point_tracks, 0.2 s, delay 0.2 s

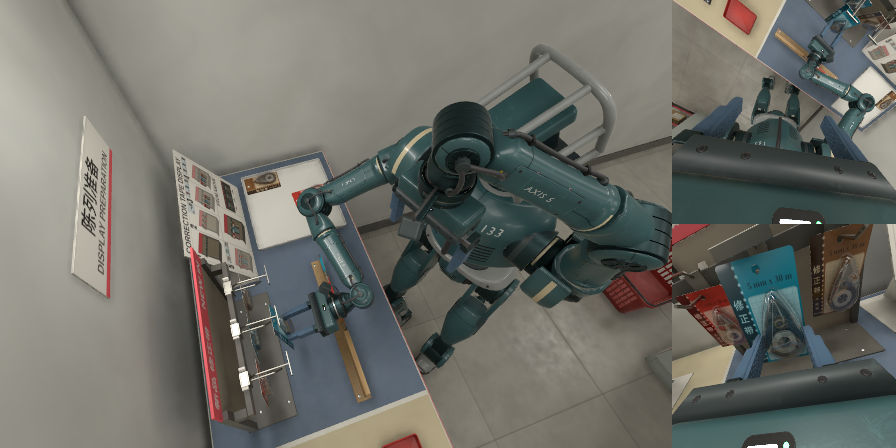R -123 272 951, -92 39 3, -29 -73 62, 52. L 139 22 562, 1 55 84, -64 -64 43, 110. Base. Camera 1106, -1 -55 -84
0: (330.4, 307.9, 0.948)
1: (291.8, 337.6, 0.928)
2: (286.2, 312.9, 0.973)
10: (441.3, 189.2, 0.461)
11: (393.7, 211.3, 0.589)
12: (455.6, 265.5, 0.534)
base: (0.000, 0.000, 0.000)

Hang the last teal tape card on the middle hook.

0: (325.4, 310.4, 0.951)
1: (286.8, 339.6, 0.933)
2: (281.5, 315.8, 0.976)
10: (441.4, 189.1, 0.461)
11: (393.8, 211.3, 0.589)
12: (455.6, 265.4, 0.534)
